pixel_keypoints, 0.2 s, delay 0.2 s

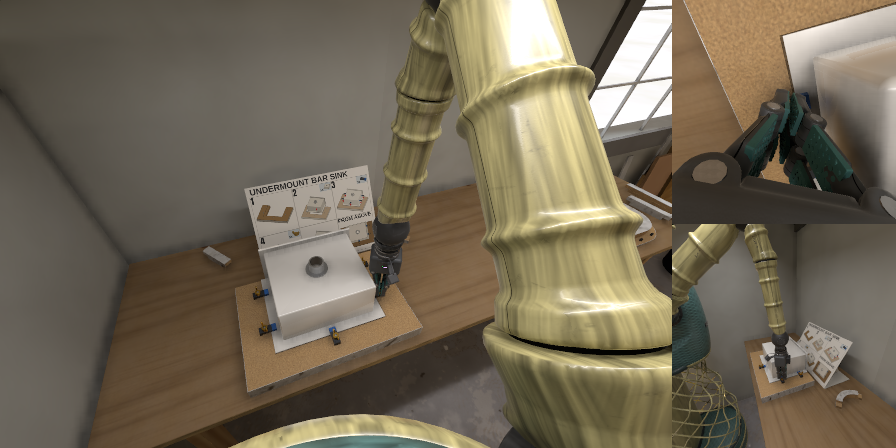R 131 180 836, 0 75 67, -98 -12 14, 3. Base. Head -19 41. Camera 1609, 0 -75 -66

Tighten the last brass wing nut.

R547550500544593496541589504
